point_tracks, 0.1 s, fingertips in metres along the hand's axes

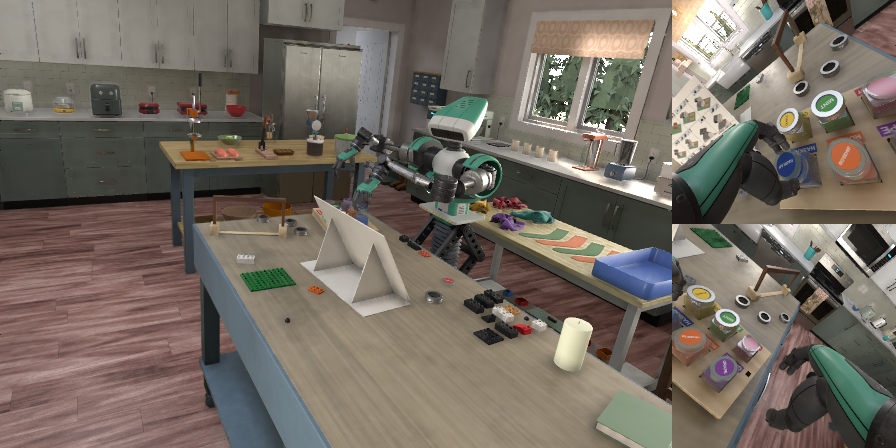R 42 -240 2342, -8 94 34, -89 9 -45, 60, tips 15 9 124, 24 84 126, 6 84 125, -10 40 66, -22 39 59. L 116 -76 2131, -6 95 32, 79 -15 60, 43, tips 15 -18 124, 23 -76 125, 6 -77 125, -10 -42 56, -22 -42 51. Base. Camera 770, 8 -94 -34
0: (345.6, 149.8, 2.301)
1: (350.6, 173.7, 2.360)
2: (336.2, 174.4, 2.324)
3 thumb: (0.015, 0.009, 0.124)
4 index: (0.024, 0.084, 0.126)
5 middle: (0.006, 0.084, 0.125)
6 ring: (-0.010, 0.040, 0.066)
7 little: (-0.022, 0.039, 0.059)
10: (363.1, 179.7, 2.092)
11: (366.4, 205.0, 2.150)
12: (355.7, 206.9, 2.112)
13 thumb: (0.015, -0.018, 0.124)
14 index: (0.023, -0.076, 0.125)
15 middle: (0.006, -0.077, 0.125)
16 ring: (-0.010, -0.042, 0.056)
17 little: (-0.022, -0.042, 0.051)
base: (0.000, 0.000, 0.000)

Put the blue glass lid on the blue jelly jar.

0: (345.7, 149.8, 2.301)
1: (350.6, 173.7, 2.360)
2: (336.3, 174.4, 2.324)
4 index: (0.024, 0.085, 0.126)
5 middle: (0.007, 0.085, 0.125)
6 ring: (-0.010, 0.041, 0.065)
7 little: (-0.021, 0.039, 0.059)
10: (363.2, 180.8, 2.090)
11: (365.1, 206.3, 2.144)
12: (356.9, 207.7, 2.115)
13 thumb: (0.017, -0.043, 0.118)
14 index: (0.022, -0.065, 0.123)
15 middle: (0.006, -0.063, 0.121)
17 little: (-0.021, -0.041, 0.052)
